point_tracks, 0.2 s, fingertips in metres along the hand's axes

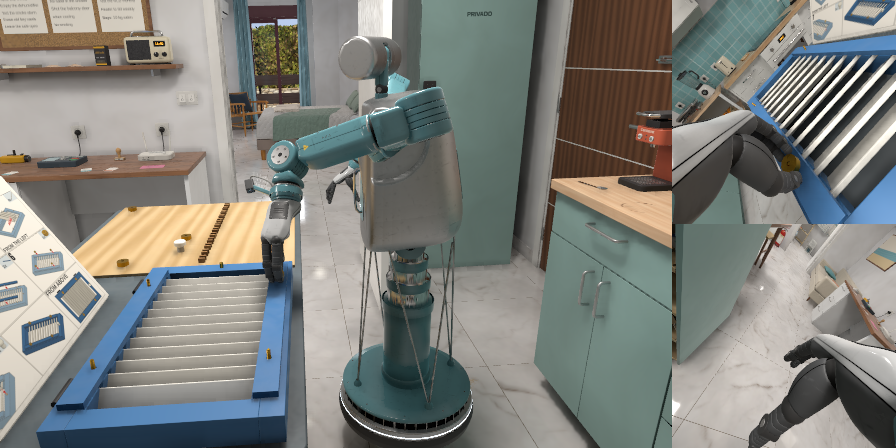R 32 -98 1931, 10 94 32, -99 5 16, 96, tips 15 -12 123, 21 106 124, 4 106 125. L -116 92 930, 2 94 33, 7 -33 94, 26, tips 15 -26 124, 21 -68 125, 4 -67 125. Base. Camera 1340, -2 -94 -33
0: (340.0, 169.8, 1.893)
1: (357.1, 198.0, 1.921)
2: (328.8, 199.7, 1.940)
3 thumb: (0.015, -0.012, 0.123)
4 index: (0.021, 0.106, 0.124)
5 middle: (0.004, 0.106, 0.125)
10: (272.1, 211.8, 0.891)
11: (278.0, 265.5, 0.952)
12: (273.5, 275.5, 0.909)
13 thumb: (0.015, -0.026, 0.124)
14 index: (0.021, -0.068, 0.125)
15 middle: (0.004, -0.067, 0.125)
base: (0.000, 0.000, 0.000)

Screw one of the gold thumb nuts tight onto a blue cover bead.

10: (272.1, 212.2, 0.891)
11: (277.1, 266.2, 0.951)
12: (275.6, 275.5, 0.910)
13 thumb: (0.015, -0.025, 0.124)
14 index: (0.021, -0.065, 0.125)
15 middle: (0.004, -0.061, 0.125)
